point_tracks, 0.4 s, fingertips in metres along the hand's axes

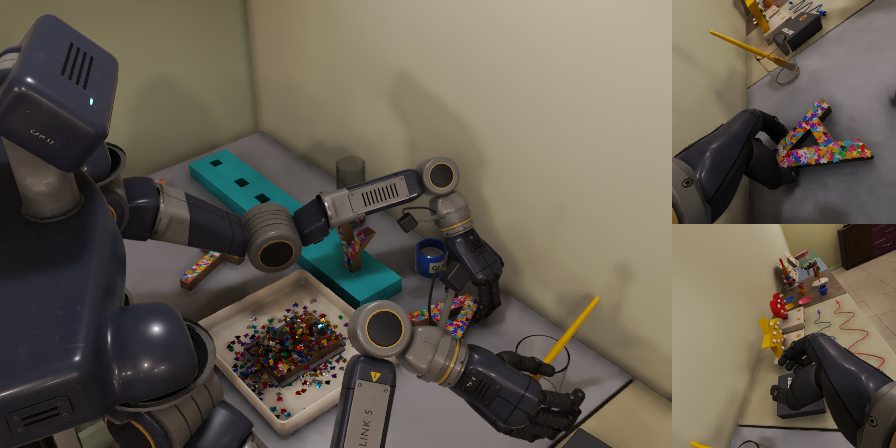R 271 195 915, 79 11 61, 46 55 -70, 32, tips 15 23 124, 21 71 125, 4 70 125, -12 71 122, -28 73 109. L 231 144 1324, -4 84 55, -69 -42 60, 40, tips 15 -16 124, 23 -74 126, 6 -68 126, -10 -40 61, -21 -40 55. Base. Camera 926, -2 -80 -59
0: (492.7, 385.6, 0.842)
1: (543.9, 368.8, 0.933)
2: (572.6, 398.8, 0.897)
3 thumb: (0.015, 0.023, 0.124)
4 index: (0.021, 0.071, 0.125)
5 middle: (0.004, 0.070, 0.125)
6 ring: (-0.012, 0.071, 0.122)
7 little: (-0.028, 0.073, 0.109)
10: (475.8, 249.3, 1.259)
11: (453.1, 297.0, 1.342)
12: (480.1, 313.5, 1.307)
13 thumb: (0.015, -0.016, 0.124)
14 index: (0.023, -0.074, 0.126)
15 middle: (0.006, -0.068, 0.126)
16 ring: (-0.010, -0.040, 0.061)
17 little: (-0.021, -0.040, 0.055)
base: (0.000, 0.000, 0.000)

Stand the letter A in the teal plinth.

0: (492.7, 385.3, 0.842)
1: (543.7, 368.6, 0.934)
2: (572.6, 398.8, 0.897)
6 ring: (-0.012, 0.071, 0.121)
7 little: (-0.027, 0.072, 0.110)
10: (476.3, 242.3, 1.250)
11: (456.7, 292.8, 1.329)
12: (477.1, 305.1, 1.302)
13 thumb: (0.016, -0.031, 0.122)
14 index: (0.023, -0.066, 0.124)
15 middle: (0.006, -0.061, 0.123)
16 ring: (-0.010, -0.041, 0.058)
17 little: (-0.021, -0.041, 0.053)
